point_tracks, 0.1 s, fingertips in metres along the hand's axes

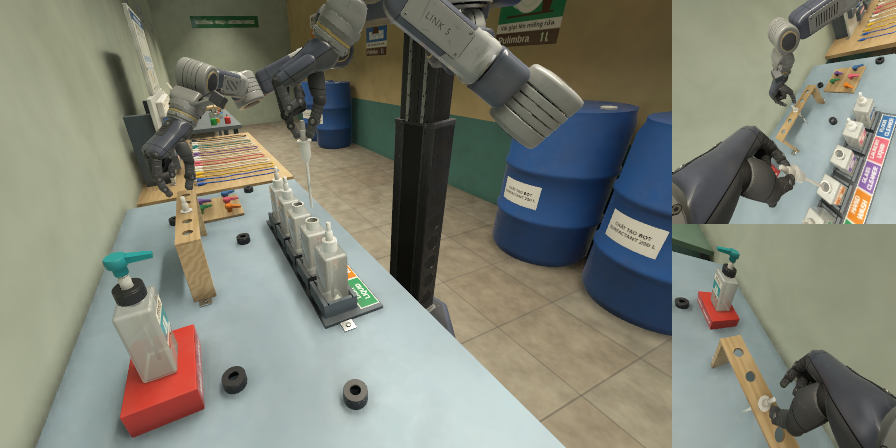R -339 -79 672, 5 89 46, -59 40 -70, 17, tips 15 25 125, 16 70 126, 7 43 74, -10 41 66, -21 39 60. L -56 -161 538, 4 89 46, 99 2 -12, 1, tips 15 -36 124, 16 -59 125, 7 -45 63, -10 -43 56, -22 -42 51. Base. Camera 1222, -5 -88 -46
0: (160.1, 129.1, 0.616)
1: (185.2, 183.7, 0.685)
2: (169.1, 189.1, 0.659)
3 thumb: (0.015, 0.025, 0.125)
4 index: (0.016, 0.070, 0.126)
5 middle: (0.007, 0.043, 0.074)
6 ring: (-0.010, 0.041, 0.066)
7 little: (-0.021, 0.039, 0.060)
10: (295.4, 49.8, 0.483)
11: (308.3, 129.3, 0.537)
12: (296.4, 129.5, 0.540)
13 thumb: (0.015, -0.036, 0.124)
14 index: (0.016, -0.059, 0.125)
15 middle: (0.007, -0.045, 0.063)
16 ring: (-0.010, -0.043, 0.056)
17 little: (-0.022, -0.042, 0.051)
base: (0.000, 0.000, 0.000)

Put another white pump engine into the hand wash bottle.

0: (159.7, 129.3, 0.616)
1: (184.8, 183.9, 0.684)
2: (168.8, 189.3, 0.659)
4 index: (0.015, 0.070, 0.125)
6 ring: (-0.010, 0.041, 0.065)
7 little: (-0.021, 0.039, 0.059)
10: (296.7, 60.5, 0.489)
11: (309.4, 137.9, 0.543)
12: (298.2, 138.2, 0.546)
13 thumb: (0.016, -0.041, 0.123)
14 index: (0.017, -0.055, 0.124)
17 little: (-0.021, -0.042, 0.051)
